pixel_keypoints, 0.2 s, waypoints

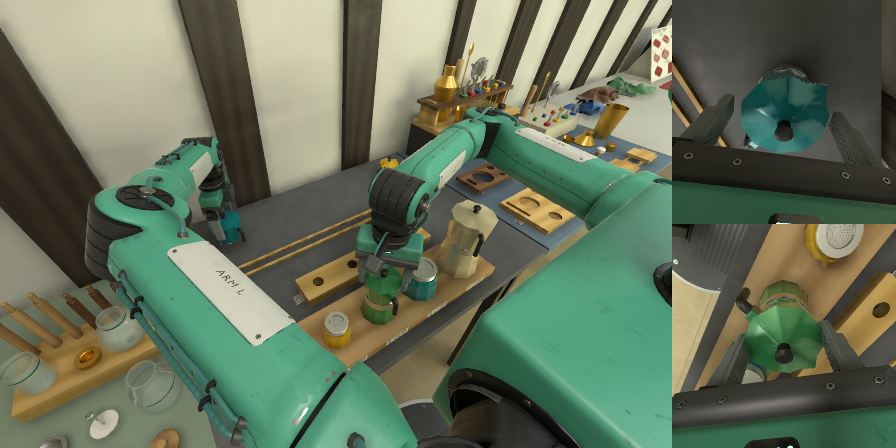R 94 111 597, 0 74 67, -96 -18 20, 72. L -306 -6 822, 0 74 67, -9 -67 74, 102. Base. Camera 619, 0 -74 -68

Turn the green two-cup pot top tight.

R553519500566589502525575499 L376441500392474500384518500 B500500500
